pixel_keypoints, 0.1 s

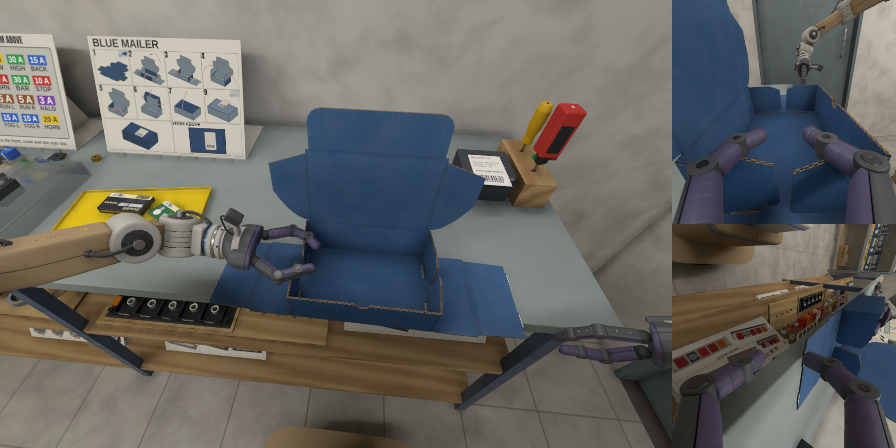R 380 196 479, -79 22 58, -57 -60 -55, 36, tips 0 -27 146, 0 26 147. L -45 56 515, 99 15 -2, -12 73 -68, 33, tips 0 26 145, 0 -24 145. Base. Head 6 47. Camera 1344, 0 -68 -73

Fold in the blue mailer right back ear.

R835679501731686503727666498t500500500i500501500 L407535508470571502476530513t500503501i500497500 B500500500 E500500
